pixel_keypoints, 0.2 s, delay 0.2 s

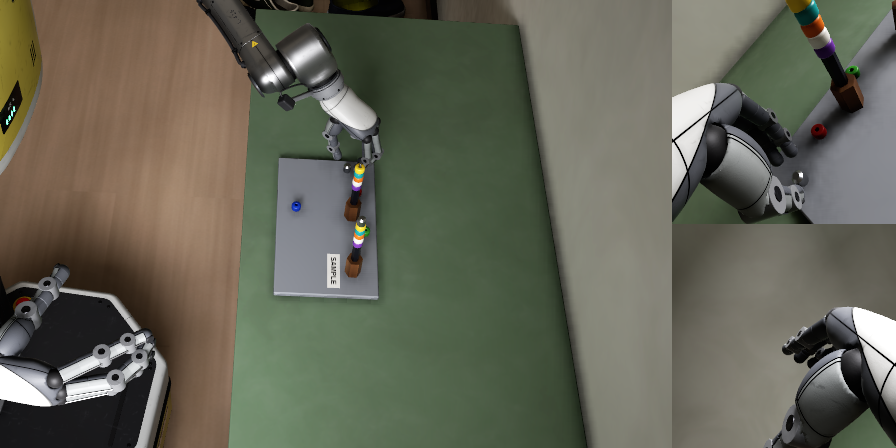R -241 84 1015, 64 -63 44, 77 57 -29, 104, tips 9 -10 133, 25 112 135, 7 113 135, -11 113 131. L 23 -121 1833, -9 59 80, -91 -37 17, 28, tips 15 -29 134, 26 -72 136, 7 -73 135, -11 -44 71. Base. Camera 1444, 9 -59 -80

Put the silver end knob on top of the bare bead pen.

R171746500222569500306677500 L517343507501404506520414507t501496500i500506500m500505500r500500500 B500500500
